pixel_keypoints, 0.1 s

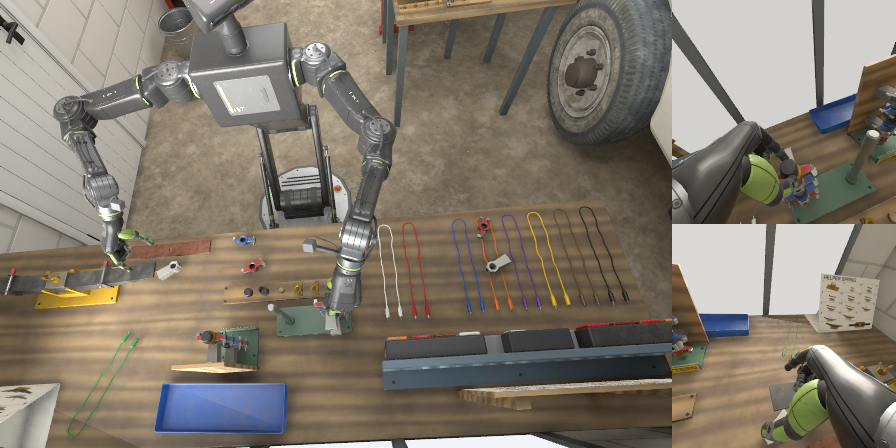R -593 95 1082, 47 56 69, -51 80 -30, 55, tips 15 -1 124, 15 95 125, 7 43 74, -10 40 66, -21 39 59. L -18 199 915, -28 41 87, -5 -91 41, 11, tips 16 -27 124, 15 -63 125, 6 -45 63, -10 -43 56, -22 -42 51. Base. Camera 1167, -11 -40 -91

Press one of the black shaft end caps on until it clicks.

R267514500312530500295561500t500500500i500500500m500500500r500500500l500500500 L506599503492610500492621505t502466486i506530486m500500501r500499500l500500500 B500500500
